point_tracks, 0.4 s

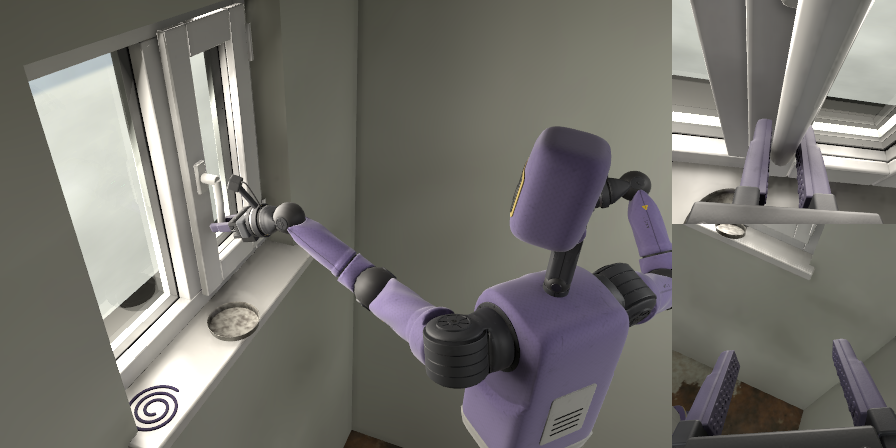R 463 -47 1200, -95 19 26, 0 -81 59, 68. L -249 0 1166, -88 7 47, 38 -52 77, 17. Camera 2233, -1 -84 -54
0: (603.5, 190.6, 1.169)
1: (549.6, 217.8, 1.174)
2: (540.6, 186.5, 1.226)
10: (264.5, 219.3, 1.110)
11: (223.4, 218.7, 1.181)
12: (214.1, 227.7, 1.152)

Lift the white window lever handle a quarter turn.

0: (603.1, 191.0, 1.166)
1: (549.1, 218.2, 1.172)
2: (540.1, 186.8, 1.224)
10: (267.7, 214.6, 1.118)
11: (226.5, 213.5, 1.187)
12: (221.7, 219.6, 1.174)
